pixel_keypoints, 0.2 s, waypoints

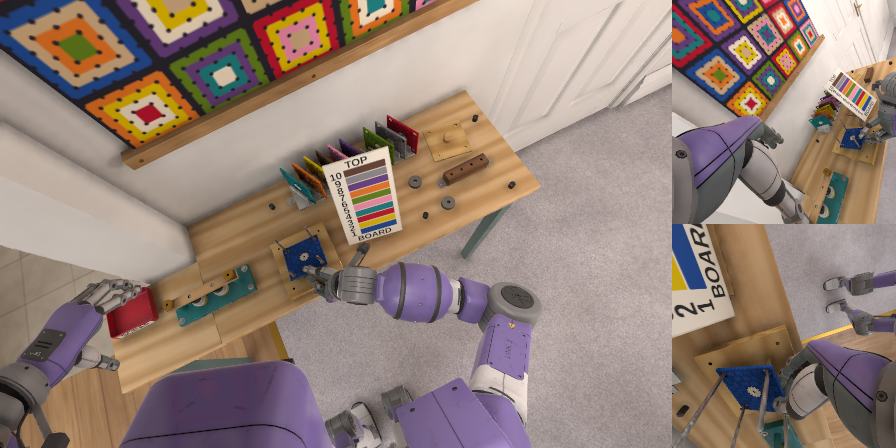R -67 122 892, -79 -25 55, 33 58 74, 12, tips 15 34 124, 24 61 126, 6 60 125, -10 41 59. L -339 162 559, 8 18 98, -16 97 -17, 96, tips 15 12 123, 21 -106 124, 4 -106 125, -13 -107 122. Base. Camera 926, -16 -33 -93

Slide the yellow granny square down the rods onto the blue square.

R513602493472573497476580491t500499500i500500500m500500500r500500500 L222665499 B500500500
